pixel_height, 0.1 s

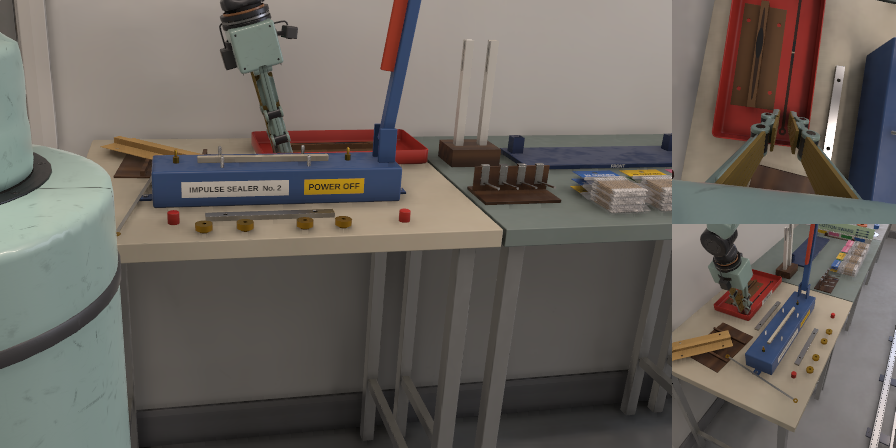R -90 377 1393, 27 96 6, 23 0 -97, 18. Base. Camera 408, 2 36 93, 100 -4 0

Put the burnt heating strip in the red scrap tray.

R280145032500500500499 B500500500
